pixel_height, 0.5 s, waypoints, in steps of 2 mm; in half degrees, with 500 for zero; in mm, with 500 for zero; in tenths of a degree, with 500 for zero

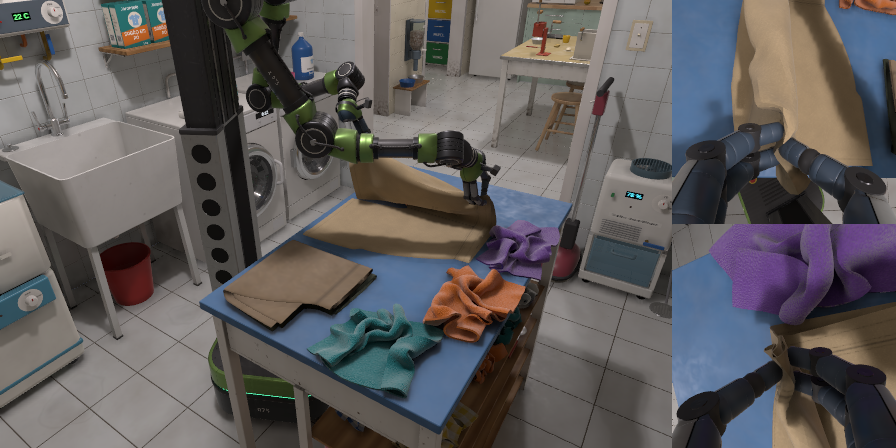R 398 662 1248, 35 93 9, -62 31 -72, 1, tips 0 -9 142, 12 9 144, -12 10 144. L 61 571 1451, 31 86 -40, -59 -16 -79, 0, tips 0 4 140, 12 -8 145, -12 -8 144. Base. Camera 1638, -2 51 86, 100 3 0

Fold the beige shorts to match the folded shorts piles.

R476207478504497499499t500523487i500482492m500482491 L352164512512499502500t500480488i500521489m500519490 B500500500
